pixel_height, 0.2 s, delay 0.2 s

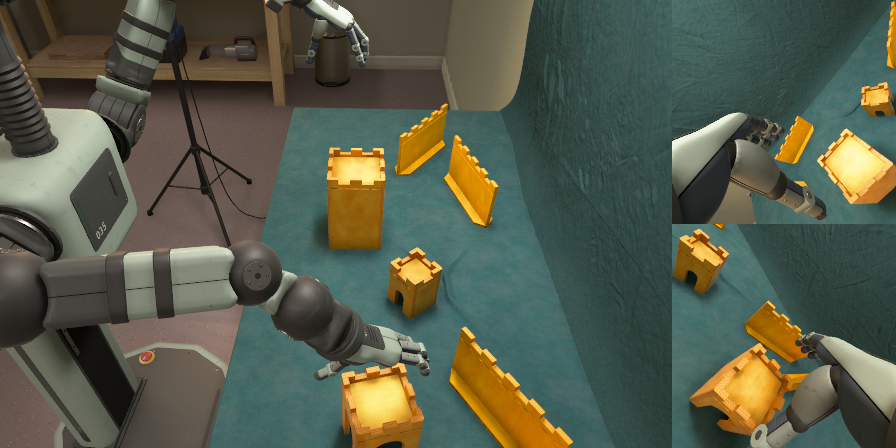R 39 613 381, -6 100 0, 97 6 22, 81, tips 12 -31 89, 18 110 90, 3 111 91, -11 111 88. L -5 390 905, 0 100 0, -100 0 8, 81, tips 13 10 103, 18 -89 104, 3 -89 105, -11 -90 102. Camera 822, -1 66 75, 100 1 0

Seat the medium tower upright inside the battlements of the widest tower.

R374385173500500500500t499500500i500500500m500500501r500500500 L335058432500500500500
